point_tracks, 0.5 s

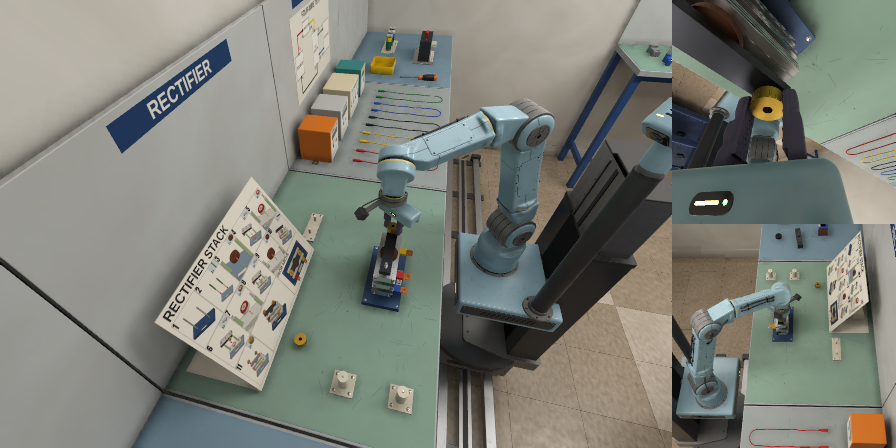R 142 -1 893, 3 69 73, -67 -52 52, 29. Base. Camera 1684, -3 -69 -73
0: (392.4, 188.7, 0.806)
1: (395.0, 227.6, 0.881)
2: (381.3, 218.1, 0.906)
base: (0.000, 0.000, 0.000)

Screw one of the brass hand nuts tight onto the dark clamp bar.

0: (395.6, 188.0, 0.809)
1: (391.7, 224.8, 0.889)
2: (390.2, 219.5, 0.903)
